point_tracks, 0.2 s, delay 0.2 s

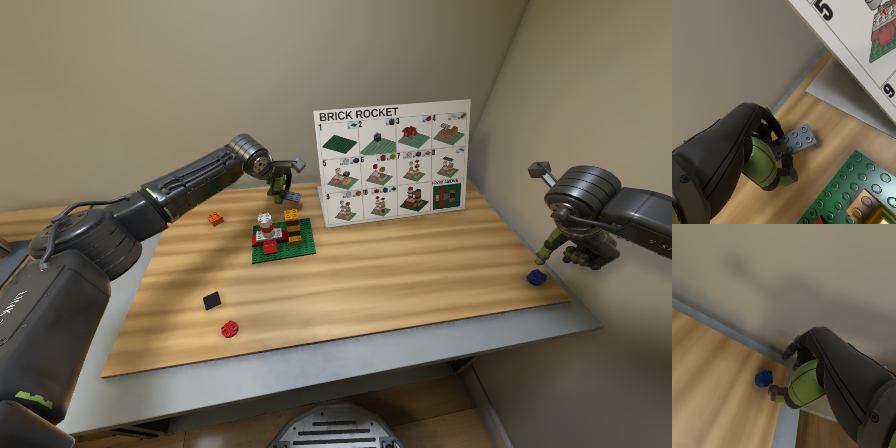R 464 74 526, -1 69 72, 100 -4 5, 28, tips 15 17 124, 15 77 125, 6 43 74, -10 40 66, -21 39 60. L -150 -83 729, 0 69 72, -17 71 -68, 15, tips 17 -25 107, 18 -67 108, 7 -43 68, -9 -40 61, -21 -40 55. Base. Head -2 46. Camera 524, 0 -69 -72
0: (598.5, 218.0, 0.439)
1: (543.7, 258.6, 0.525)
2: (565.3, 257.4, 0.528)
3: (0.015, 0.017, 0.124)
4: (0.015, 0.077, 0.125)
5: (0.006, 0.043, 0.074)
6: (-0.010, 0.040, 0.066)
7: (-0.021, 0.039, 0.060)
10: (276.8, 158.8, 0.643)
11: (281.7, 198.7, 0.717)
12: (285.5, 191.0, 0.742)
13: (0.017, -0.025, 0.107)
14: (0.018, -0.067, 0.108)
15: (0.007, -0.043, 0.068)
16: (-0.009, -0.040, 0.061)
17: (-0.021, -0.040, 0.055)
base: (0.000, 0.000, 0.000)
head: (-0.034, 0.801)

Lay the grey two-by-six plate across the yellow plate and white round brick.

0: (598.9, 218.1, 0.439)
1: (544.0, 258.6, 0.525)
2: (565.6, 257.5, 0.527)
3: (0.015, 0.017, 0.125)
10: (269.2, 156.9, 0.551)
11: (277.5, 201.2, 0.630)
12: (278.4, 196.1, 0.644)
13: (0.018, -0.033, 0.104)
14: (0.019, -0.058, 0.104)
15: (0.007, -0.043, 0.065)
16: (-0.009, -0.041, 0.058)
17: (-0.021, -0.041, 0.052)
